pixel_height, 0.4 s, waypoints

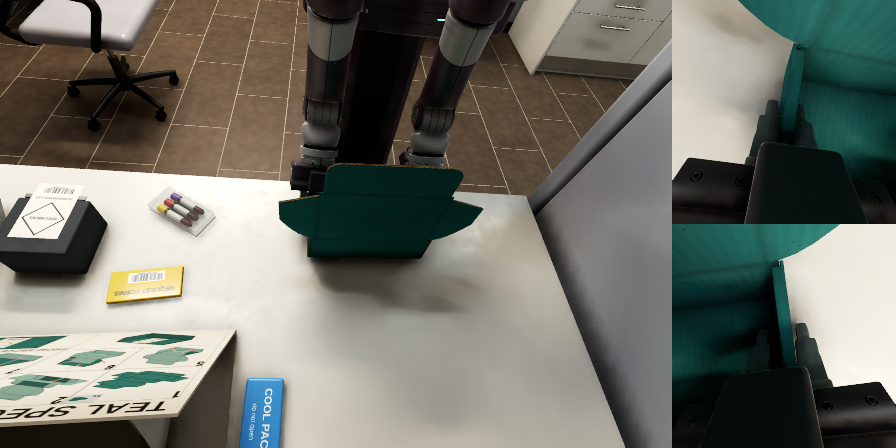R 10 577 385, -4 80 -60, -99 -9 -6, 25. L 227 578 388, 4 80 -61, -100 2 -3, 14. Base. Camera 607, 8 83 56, 99 -10 0

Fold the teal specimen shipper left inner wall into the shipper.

R311224029499500500499 L415233012497499499498 B500500500
